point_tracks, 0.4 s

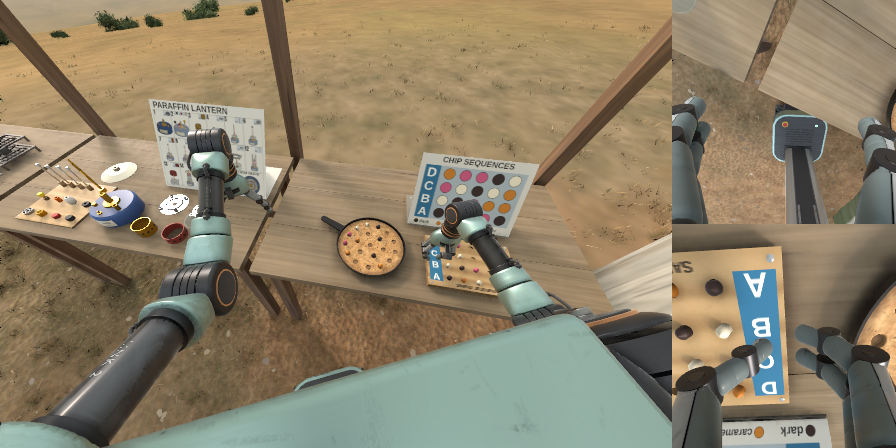R 350 114 804, 0 61 79, -98 -14 11, 19, tips 0 -19 145, 12 17 146, -12 17 146. L -282 -34 690, 0 61 79, 97 -19 14, 126, tips 0 75 145, 12 -74 147, -12 -74 147. Base. Camera 793, 0 -61 -79
0: (445.7, 235.9, 0.709)
1: (438.2, 255.5, 0.802)
2: (427.0, 253.8, 0.807)
3: (0.000, -0.019, 0.145)
4: (0.012, 0.017, 0.146)
5: (-0.012, 0.017, 0.146)
10: (228.7, 182.7, 0.595)
11: (267.4, 207.9, 0.701)
12: (218.5, 216.3, 0.679)
13: (0.000, 0.075, 0.145)
14: (0.012, -0.074, 0.147)
15: (-0.012, -0.074, 0.147)
base: (0.000, 0.000, 0.000)

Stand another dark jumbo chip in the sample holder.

0: (413.9, 231.7, 0.720)
1: (410.2, 251.6, 0.813)
2: (399.2, 249.9, 0.817)
10: (228.7, 182.7, 0.595)
11: (267.4, 207.9, 0.700)
12: (218.5, 216.4, 0.679)
base: (0.000, 0.000, 0.001)
